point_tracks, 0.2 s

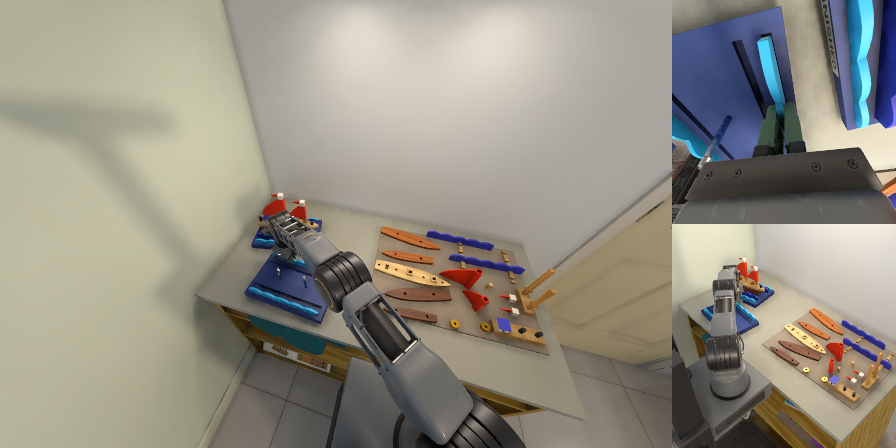R -176 130 853, 0 70 72, 35 -67 65, 7. Base. Camera 1555, 0 -70 -71
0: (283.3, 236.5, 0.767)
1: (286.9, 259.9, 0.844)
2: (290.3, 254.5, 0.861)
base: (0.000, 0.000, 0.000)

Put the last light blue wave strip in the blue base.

0: (283.6, 237.7, 0.771)
1: (287.5, 260.1, 0.851)
2: (290.1, 256.1, 0.864)
